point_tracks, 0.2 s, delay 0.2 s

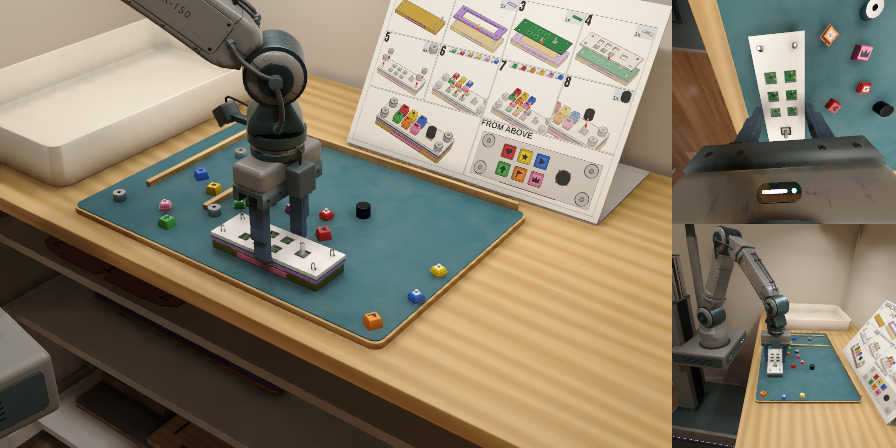R -68 19 1141, 0 86 51, 60 -41 69, 58. Camera 1428, 0 -86 -52
0: (276.6, 150.7, 1.080)
1: (259.4, 251.9, 1.115)
2: (299.8, 225.2, 1.168)

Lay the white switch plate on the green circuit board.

0: (276.6, 150.4, 1.080)
1: (255.0, 254.5, 1.109)
2: (303.8, 222.3, 1.173)
